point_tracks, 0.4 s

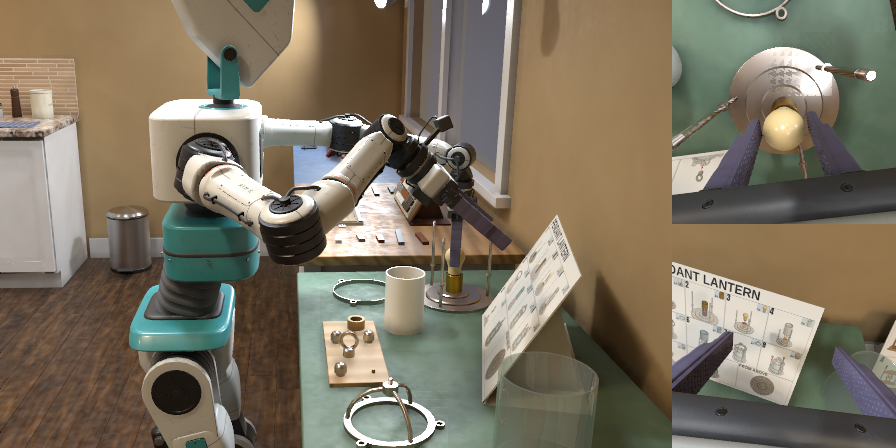R 280 10 1296, 76 62 19, 2 27 -96, 128. L 300 85 1825, -1 96 27, 19 -26 95, 59. Base. Camera 682, 1 -96 -27
0: (442.5, 186.4, 1.274)
1: (482.9, 217.8, 1.367)
2: (501.4, 241.0, 1.225)
10: (456.9, 210.7, 1.792)
11: (454.6, 252.1, 1.862)
12: (453.5, 261.7, 1.788)
base: (0.000, 0.000, 0.000)

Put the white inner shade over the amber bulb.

0: (426.4, 197.0, 1.326)
1: (457.9, 225.1, 1.430)
2: (485.6, 245.5, 1.302)
10: (455.4, 184.6, 1.779)
11: (452.7, 227.2, 1.849)
12: (456.0, 236.1, 1.773)
